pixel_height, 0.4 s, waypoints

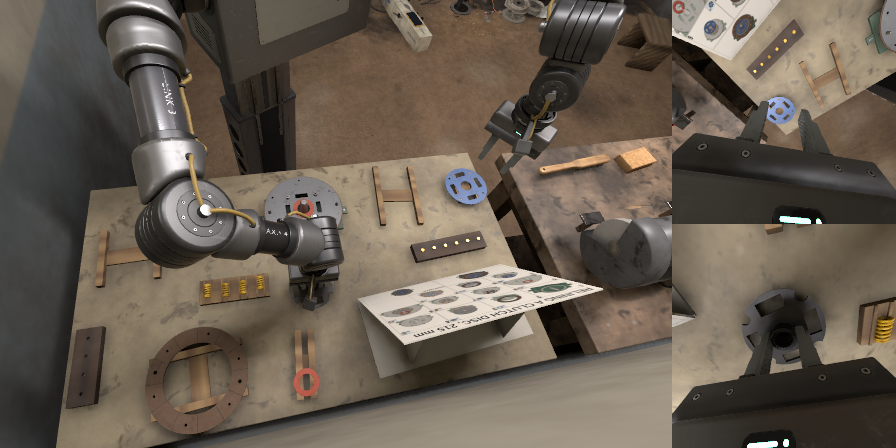R 18 850 263, -1 100 0, -99 -1 -15, 32. L 394 569 458, 0 100 0, -77 0 64, 43. Base. Camera 878, 8 89 45, 100 -9 0

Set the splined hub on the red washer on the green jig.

R311281040500500500468 L494159309 B500500500
